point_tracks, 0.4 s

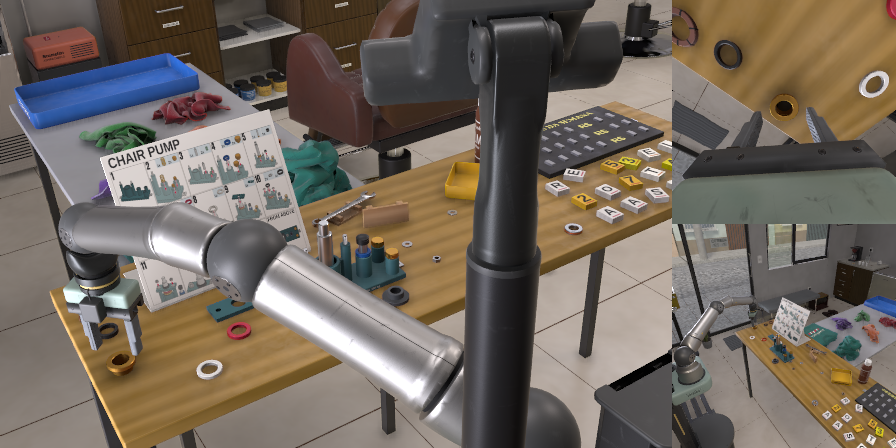R -363 197 1301, 6 86 51, 97 8 -25, 63. Base. Camera 861, -6 -86 -51
0: (99.5, 283.0, 1.240)
1: (92.6, 339.7, 1.311)
2: (137.9, 345.5, 1.291)
base: (0.000, 0.000, 0.000)

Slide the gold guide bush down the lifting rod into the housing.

0: (102.2, 295.0, 1.253)
1: (96.4, 351.1, 1.323)
2: (139.7, 356.4, 1.303)
